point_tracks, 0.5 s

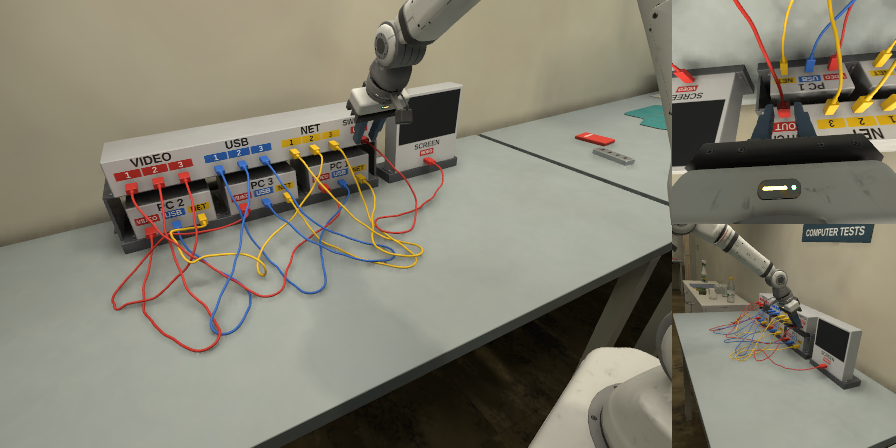R 64 -192 799, -19 48 86, -90 27 -35, 29. Camera 412, -5 -85 -53
0: (380.7, 91.6, 0.696)
1: (373.9, 132.8, 0.807)
2: (354.5, 136.9, 0.790)

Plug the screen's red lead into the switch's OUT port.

0: (386.3, 83.4, 0.673)
1: (378.4, 127.0, 0.784)
2: (358.6, 131.1, 0.767)
